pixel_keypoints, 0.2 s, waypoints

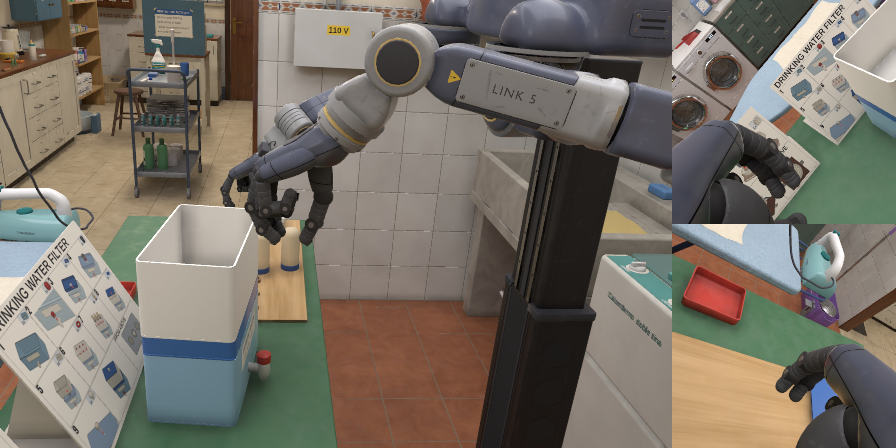R -213 -41 1415, -3 92 38, -96 -14 25, 64, tips 15 7 124, 24 86 125, 6 86 125, -10 40 66, -22 39 59. L -52 9 701, -6 93 38, 97 15 -21, 20, tips 15 -30 124, 24 -65 126, 6 -65 126, -10 -40 66, -21 -39 59. Base. Camera 740, 6 -93 -37

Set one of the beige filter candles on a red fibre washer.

R413409538428483536400475537t500500500i500501500m500501500r500500500l500500500 L458359500473514499437506500t500500500i500500500m500500500l500500500 B500500500
